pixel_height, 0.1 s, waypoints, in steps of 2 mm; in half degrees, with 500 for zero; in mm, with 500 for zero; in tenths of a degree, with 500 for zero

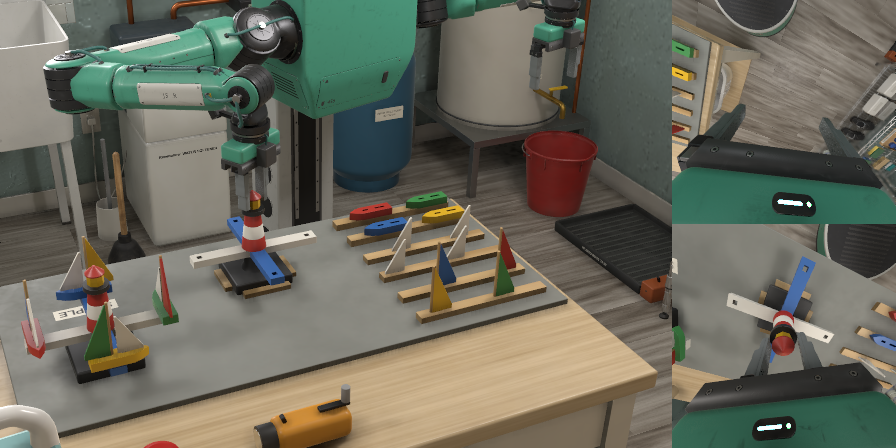R -142 818 1582, 0 100 0, 56 0 83, 40. L 471 739 2001, 0 100 1, 78 -1 62, 110. Base. Camera 1833, 0 48 88, 100 -1 0

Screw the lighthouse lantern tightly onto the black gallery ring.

R252197507500446500500 L553076547499500500500 B500500500
